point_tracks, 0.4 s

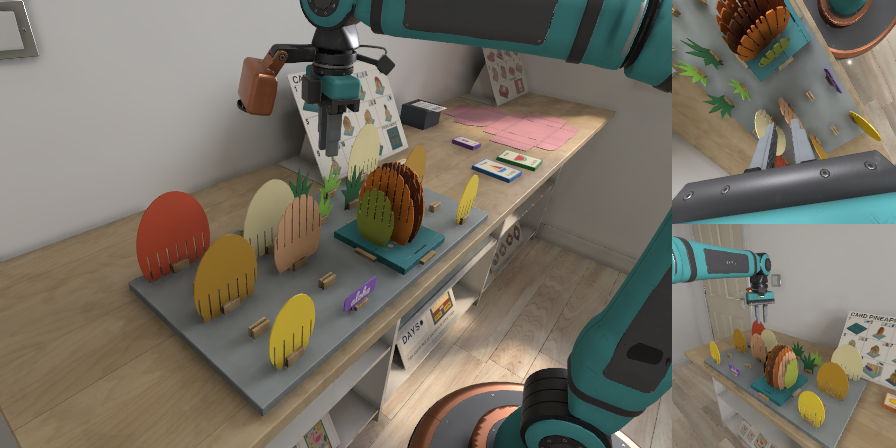R -13 -133 702, -6 84 54, 41 51 -76, 20. Camera 520, 6 -84 -53
0: (331.4, 71.0, 0.637)
1: (322.7, 140.3, 0.717)
2: (332.2, 149.1, 0.686)

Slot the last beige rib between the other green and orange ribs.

0: (303.0, 99.5, 0.632)
1: (293.9, 166.9, 0.708)
2: (309.3, 175.4, 0.684)
